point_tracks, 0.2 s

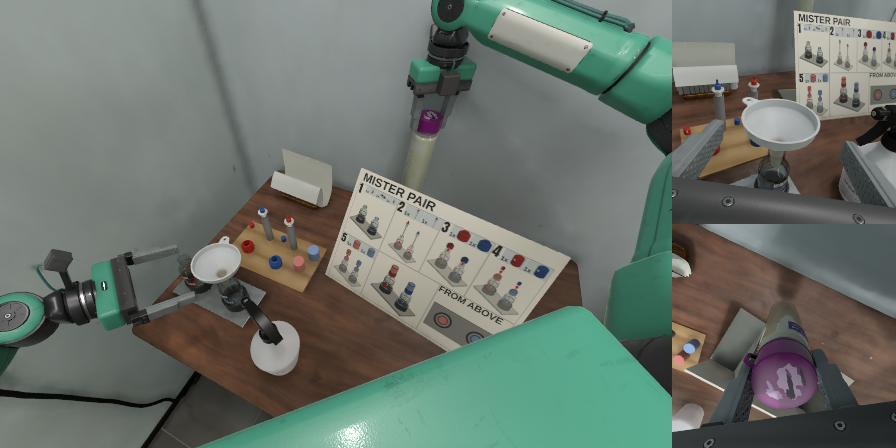R 199 -218 606, 0 66 75, 99 -13 11, 52. L -295 92 529, 80 -23 56, 55 66 -51, 110. Base. Head -18 49. Camera 667, 0 -65 -76
0: (443.1, 60.8, 0.516)
1: (411.3, 123.1, 0.602)
2: (443.0, 120.1, 0.610)
10: (97.2, 296.3, 0.462)
11: (187.9, 299.7, 0.496)
12: (169.5, 247.8, 0.562)
base: (0.000, 0.000, 0.000)
head: (-0.319, 0.862)

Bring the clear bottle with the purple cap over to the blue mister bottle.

0: (422.7, 35.6, 0.504)
1: (395.4, 102.7, 0.591)
2: (423.5, 100.3, 0.598)
10: (96.9, 296.1, 0.462)
11: (187.7, 299.5, 0.496)
12: (169.2, 247.6, 0.562)
base: (0.000, 0.000, 0.001)
